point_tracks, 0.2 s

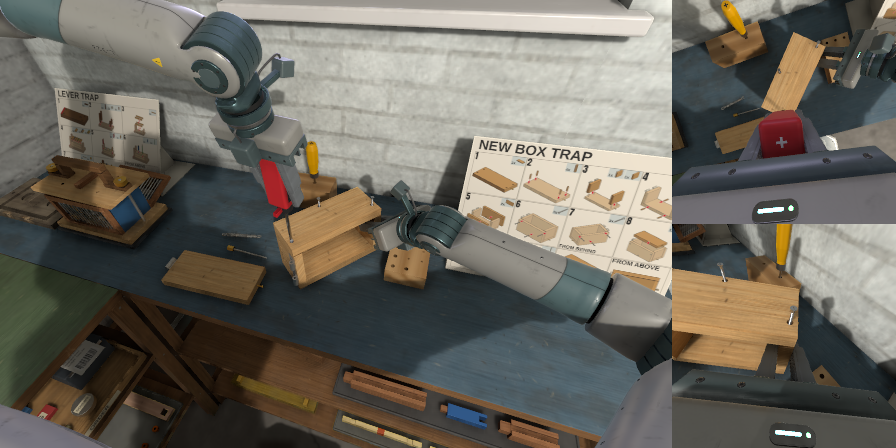R 78 0 805, -40 -5 92, 85 -39 35, 19. L -92 -53 594, 14 53 84, 90 29 -33, 42. Base. Camera 636, -4 -71 -70
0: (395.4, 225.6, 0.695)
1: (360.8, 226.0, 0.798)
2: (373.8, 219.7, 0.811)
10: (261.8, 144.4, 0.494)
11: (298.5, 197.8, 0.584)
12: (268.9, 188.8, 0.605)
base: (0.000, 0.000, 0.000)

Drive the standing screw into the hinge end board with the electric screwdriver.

0: (395.2, 225.3, 0.696)
1: (363.6, 224.1, 0.802)
2: (370.3, 220.8, 0.809)
10: (263.3, 153.1, 0.507)
11: (297.0, 204.0, 0.597)
12: (272.7, 196.2, 0.615)
